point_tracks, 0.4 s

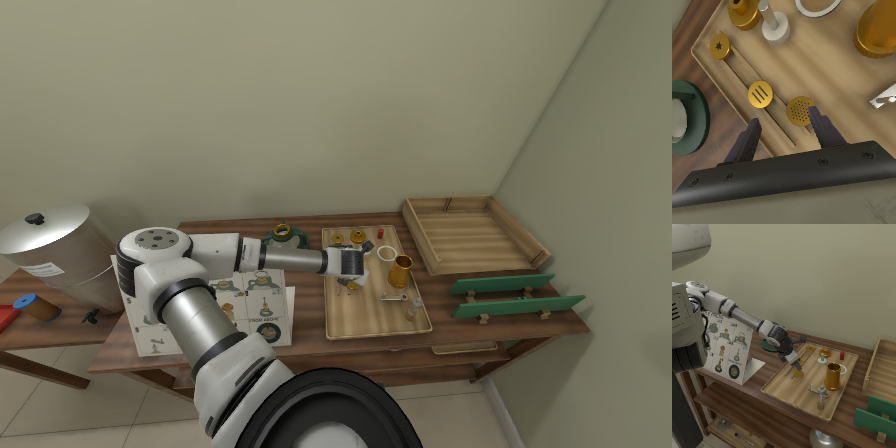R 41 164 742, 4 31 95, 88 44 -18, 66. Base. Camera 703, 0 -73 -69
0: (347.9, 268.2, 0.628)
1: (335.8, 266.5, 0.750)
2: (359.0, 278.9, 0.734)
base: (0.000, 0.000, 0.000)

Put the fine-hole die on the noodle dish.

0: (350.5, 271.5, 0.623)
1: (339.1, 269.0, 0.746)
2: (362.7, 281.3, 0.728)
